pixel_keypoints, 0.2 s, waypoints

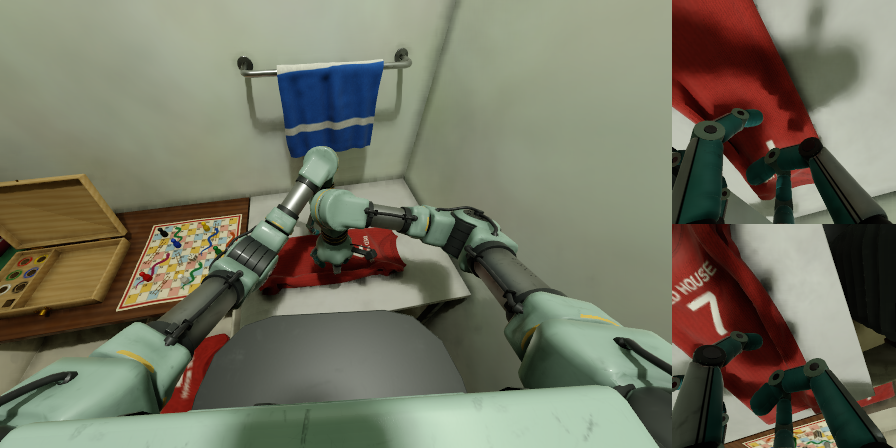R -3 122 627, 0 64 77, -76 50 -42, 46, tips 0 -36 147, -18 -10 95, -31 18 147. L -34 5 724, 0 64 77, -19 -76 63, 51, tips 0 -29 103, 31 -18 147, -31 -18 146. Base. Head -3 50. Camera 828, 0 -64 -77

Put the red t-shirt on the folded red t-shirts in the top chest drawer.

R498531516507556516488578511t500500500i500501500m500500500 L487464514487494508490514517t500500499i501500500m500500500 B500500500
